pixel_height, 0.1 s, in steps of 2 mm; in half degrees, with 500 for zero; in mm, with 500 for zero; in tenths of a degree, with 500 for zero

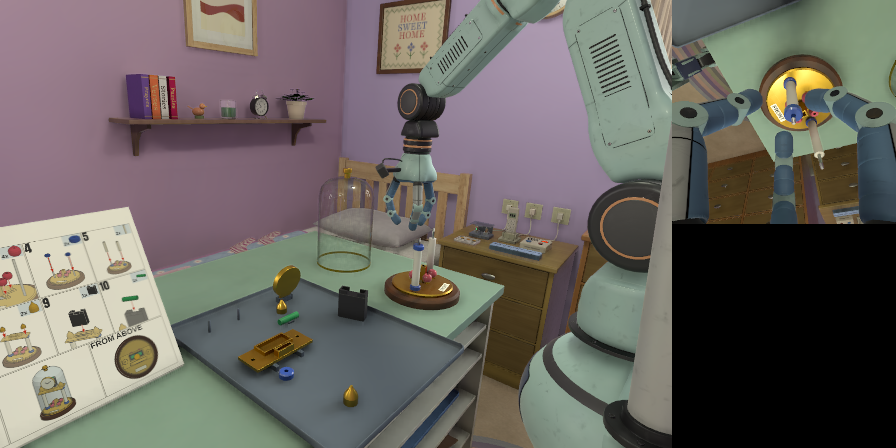R 173 237 881, -1 100 0, -2 0 100, 42, tips 0 -29 146, 25 14 146, -25 14 147. Base. Camera 1298, 1 27 96, 100 -3 0

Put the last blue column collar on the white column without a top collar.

R397225530499518500501t500500500i500500500m500500500 B500500500
